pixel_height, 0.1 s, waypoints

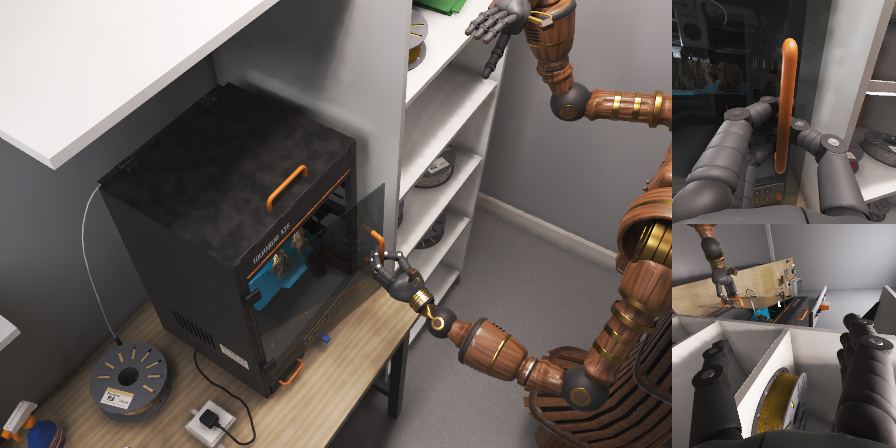R 296 859 1185, -61 41 -68, -29 -91 -30, 126, tips 0 -75 145, 23 74 147, 0 74 147, -23 74 147. L 63 1304 973, -63 -18 76, 77 0 64, 0, tips 0 2 141, 23 2 143, 0 -8 146, -23 8 139. Camera 1611, -3 77 64, 100 3 0

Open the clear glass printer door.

R482053752500500500500i500500500m500500500r500500500 L386264308501504501500t500480487i500507496m500517492r500499500
